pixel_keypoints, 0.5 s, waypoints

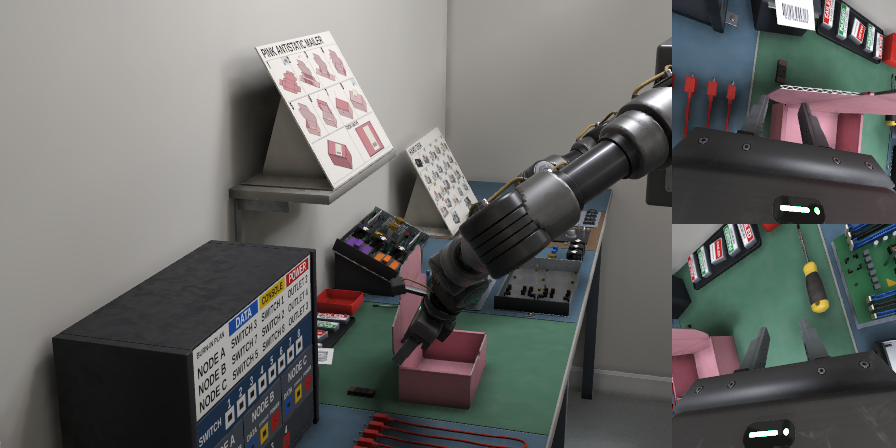R 295 119 2165, -60 77 22, 37 2 93, 43. L 126 231 1765, -43 65 62, 37 -51 78, 42. Base. Camera 814, -1 -96 -27

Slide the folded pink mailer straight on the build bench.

R661516500 L598627500572669500561699500 B510500501
